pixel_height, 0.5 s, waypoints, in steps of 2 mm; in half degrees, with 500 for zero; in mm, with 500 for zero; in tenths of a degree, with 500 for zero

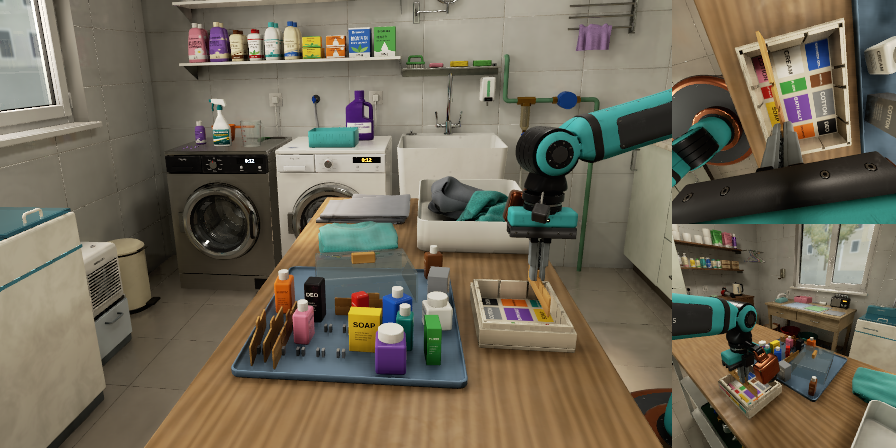R 358 380 905, -1 100 -4, -99 -1 17, 2. Base. Camera 1293, -1 29 96, 100 3 0

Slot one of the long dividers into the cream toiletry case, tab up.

R536277451501500499498 B500500500
